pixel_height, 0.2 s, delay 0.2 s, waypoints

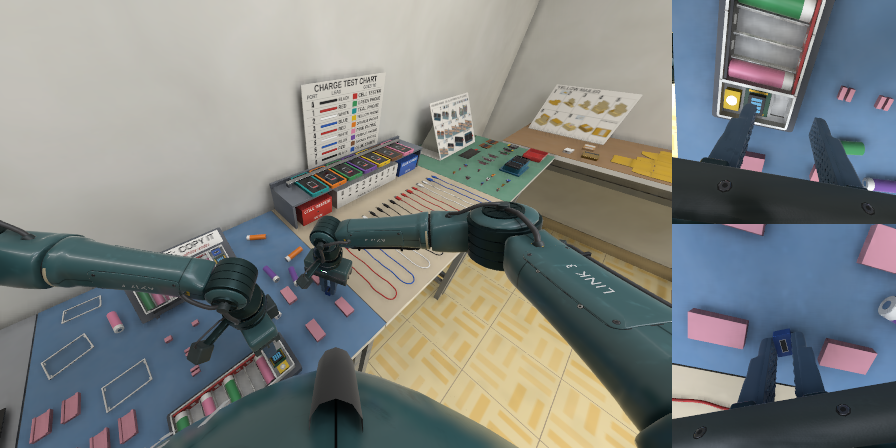R -19 539 346, 0 100 1, -92 0 38, 15. L -152 492 192, 0 100 1, -66 -1 75, 50. Base. Head 0 41. Camera 565, 0 66 75, 100 0 0

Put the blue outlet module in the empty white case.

R330294065499518500498 L246296082500500500530 B500500500 E500500
